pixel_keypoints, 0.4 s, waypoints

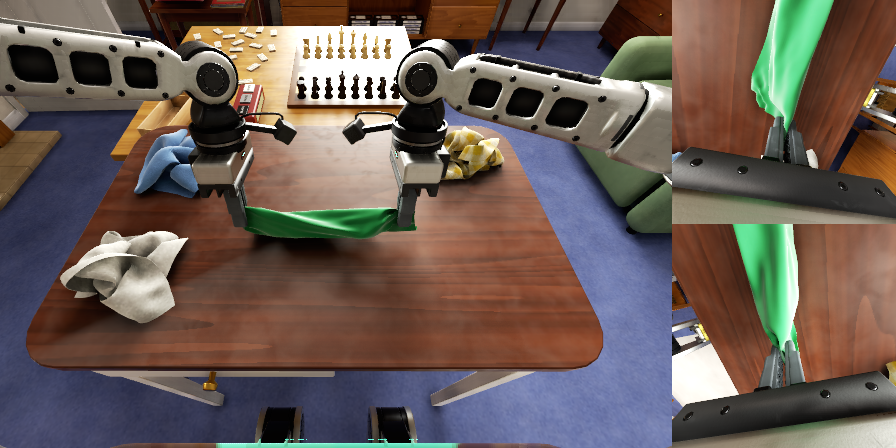R 107 -13 485, 0 78 63, 0 -63 78, 5. L -151 -11 484, 0 78 63, 0 63 -78, 4. Base. Head 0 54. Camera 1260, 0 -58 -81

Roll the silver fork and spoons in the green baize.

R578381500568495496565478504 L387382499403496497406480504 B500500500
